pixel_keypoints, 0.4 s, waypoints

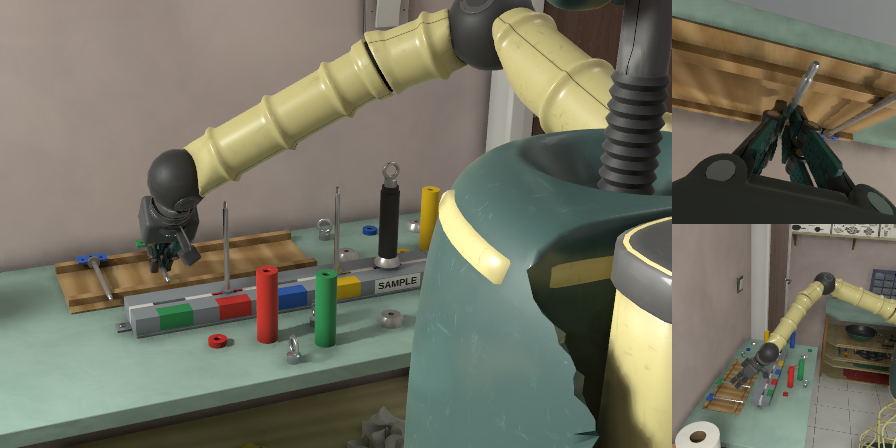R -283 48 1598, -26 48 84, -94 7 -33, 7. Base. Camera 709, 2 -92 -38

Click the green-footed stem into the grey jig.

R336463465331522466321512471 B500500500
